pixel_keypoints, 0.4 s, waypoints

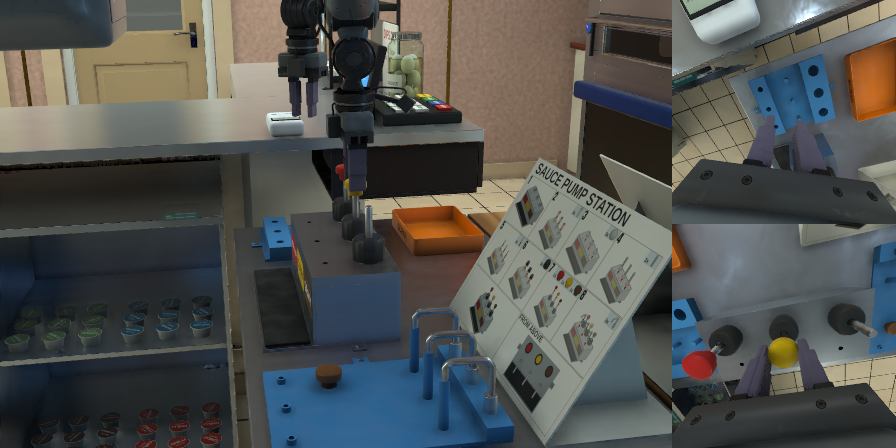R 32 -74 1344, 2 95 31, 15 30 -94, 36. L -68 -243 1688, 2 95 31, 93 10 -35, 26. Base. Camera 561, -2 -95 -31

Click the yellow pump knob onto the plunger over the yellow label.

R517329500514426506521441495 L467246500477332500458330500 B500500500
